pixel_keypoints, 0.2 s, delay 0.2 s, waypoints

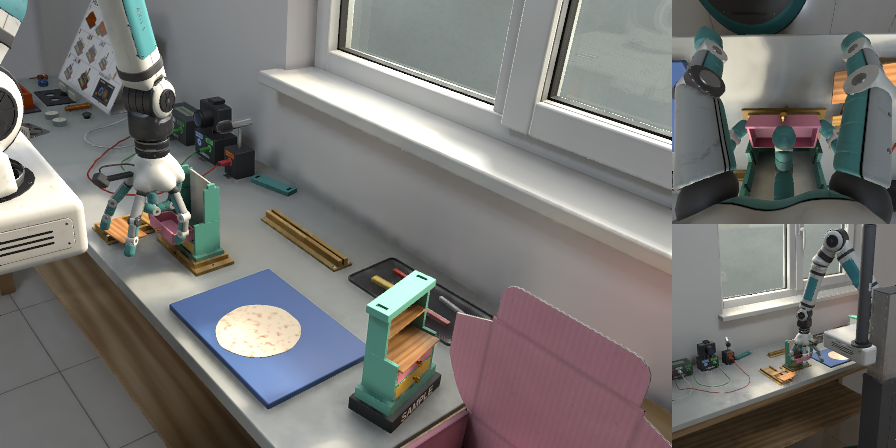R -334 5 1237, -7 88 47, 26 -44 86, 101, tips 0 -100 142, 92 -30 144, 33 42 148, 13 -17 94, -51 -19 148. Base. Camera 1461, 7 -88 -47

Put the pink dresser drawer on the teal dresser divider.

R319416501309522506336484496t500500501i500500500m489490498r500500500l513507498 B501500500
